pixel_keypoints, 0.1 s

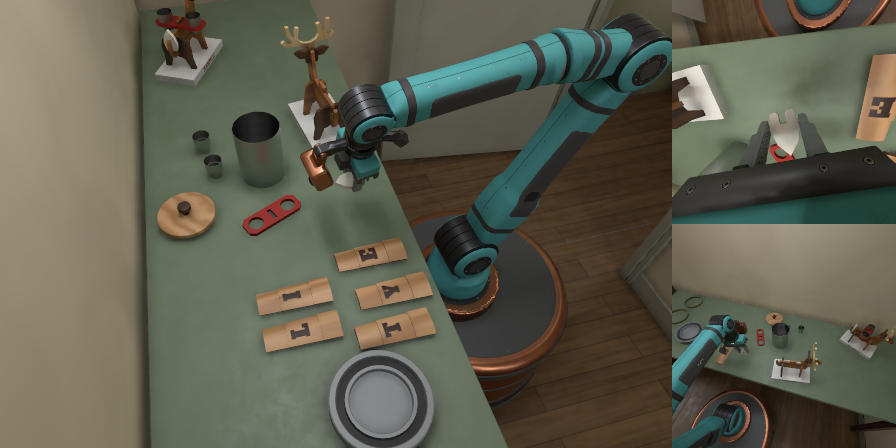R 36 -102 1088, -8 42 90, 40 84 -36, 39. Camera 894, 0 -62 -78

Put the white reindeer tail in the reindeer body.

R529371509511394506514424513
